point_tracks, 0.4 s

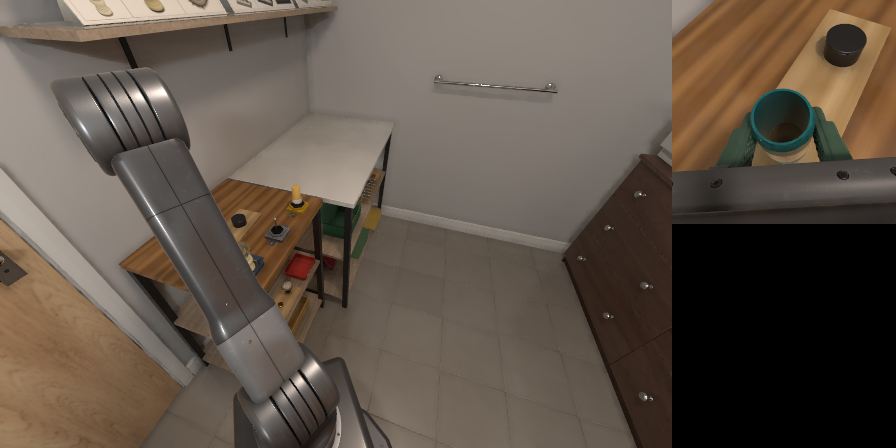R -404 52 841, -21 0 98, 96 -19 20, 47. Base. Camera 648, 0 -76 -66
0: (196.4, 241.8, 0.723)
1: (196.7, 241.3, 0.834)
2: (219.1, 237.1, 0.848)
base: (0.000, 0.000, 0.000)

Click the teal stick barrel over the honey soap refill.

0: (203.9, 217.2, 0.709)
1: (208.2, 218.9, 0.824)
2: (226.9, 216.8, 0.831)
